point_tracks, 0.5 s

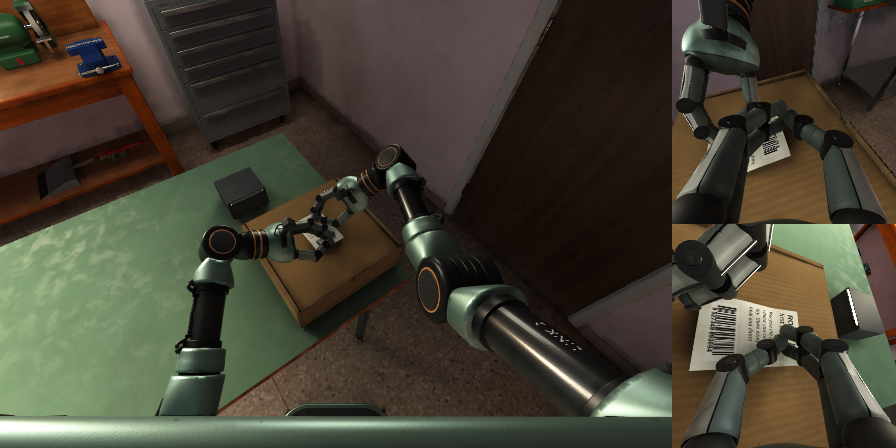R -44 -17 769, -75 48 45, -50 -86 8, 0, tips 0 -4 144, 12 4 146, -12 4 146. L -21 34 692, 85 -4 52, 30 86 -42, 0, tips 0 7 145, 12 -5 147, -12 -6 146. Base. Head 0 54. Camera 733, 0 -58 -81
0: (354.3, 191.6, 0.714)
1: (319.6, 219.7, 0.768)
2: (315.8, 213.0, 0.769)
3: (0.000, -0.004, 0.144)
4: (0.012, 0.004, 0.146)
5: (-0.012, 0.004, 0.146)
10: (276.0, 241.8, 0.629)
11: (327.0, 241.7, 0.688)
12: (324.5, 234.0, 0.696)
13: (0.000, 0.007, 0.145)
14: (0.012, -0.005, 0.147)
15: (-0.012, -0.006, 0.146)
base: (0.000, 0.000, 0.000)
head: (0.001, 0.949)

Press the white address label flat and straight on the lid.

0: (354.2, 193.3, 0.719)
1: (320.0, 221.4, 0.772)
2: (316.1, 214.7, 0.774)
4: (0.012, 0.003, 0.146)
5: (-0.012, 0.003, 0.146)
10: (281.0, 243.4, 0.651)
11: (330.0, 243.1, 0.709)
12: (327.5, 235.7, 0.718)
13: (0.000, 0.003, 0.144)
14: (0.012, -0.001, 0.145)
15: (-0.012, -0.003, 0.145)
